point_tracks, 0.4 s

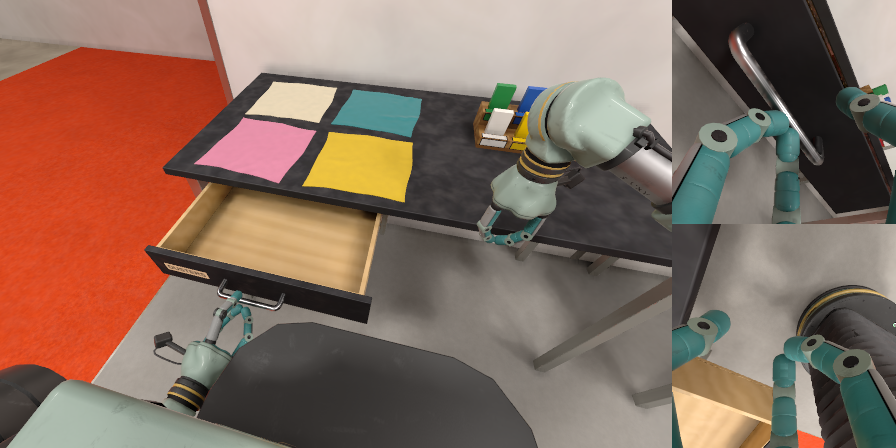R 296 21 541, 0 66 75, -25 73 -64, 30, tips 0 -52 147, 8 4 147, -8 5 147. L -198 183 608, 30 -62 72, 4 -75 -66, 27, tips 0 51 146, 8 0 146, -6 0 145. Base. Head 14 49. Camera 1299, 0 -66 -75
0: (526.3, 185.4, 0.451)
1: (493.2, 224.3, 0.557)
2: (495.8, 244.7, 0.525)
3: (0.000, -0.052, 0.147)
4: (0.008, 0.004, 0.147)
5: (-0.008, 0.005, 0.147)
10: (204.1, 367.1, 0.521)
11: (238.1, 304.4, 0.593)
12: (242.0, 316.9, 0.624)
13: (0.000, 0.051, 0.146)
14: (0.008, 0.000, 0.146)
15: (-0.006, 0.000, 0.145)
base: (0.000, 0.000, 0.000)
head: (0.248, 0.849)

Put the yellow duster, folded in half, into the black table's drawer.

0: (512.9, 175.1, 0.469)
1: (483.4, 214.7, 0.575)
2: (485.3, 233.6, 0.544)
5: (-0.007, 0.004, 0.147)
10: (182.6, 339.2, 0.498)
11: (232.8, 281.3, 0.546)
12: (239.0, 294.1, 0.582)
13: (0.000, 0.052, 0.147)
14: (0.007, -0.004, 0.147)
15: (-0.007, -0.004, 0.146)
